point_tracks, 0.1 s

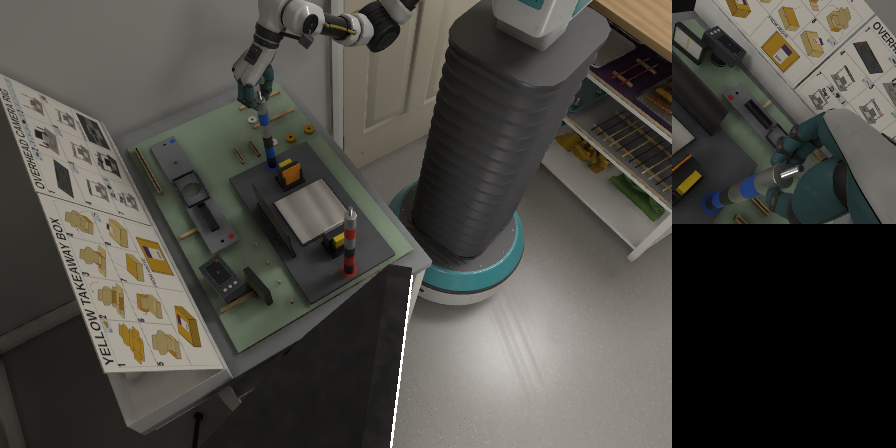R -181 -295 1214, 1 53 85, -68 63 -38, 18, tips 14 30 124, 24 64 125, 6 62 124, -10 41 58, -21 40 52. Base. Camera 1948, -1 -53 -85
0: (251.7, 59.5, 1.112)
1: (265.1, 95.4, 1.221)
2: (253.4, 103.9, 1.207)
3: (0.014, 0.030, 0.124)
4: (0.024, 0.064, 0.125)
5: (0.006, 0.062, 0.124)
6: (-0.010, 0.041, 0.058)
7: (-0.021, 0.040, 0.052)
base: (0.000, 0.000, 0.000)

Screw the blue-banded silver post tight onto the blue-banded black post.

0: (251.4, 59.6, 1.111)
1: (263.8, 98.8, 1.215)
2: (254.3, 100.8, 1.212)
3: (0.016, 0.041, 0.121)
4: (0.023, 0.058, 0.123)
5: (0.006, 0.059, 0.123)
6: (-0.011, 0.042, 0.057)
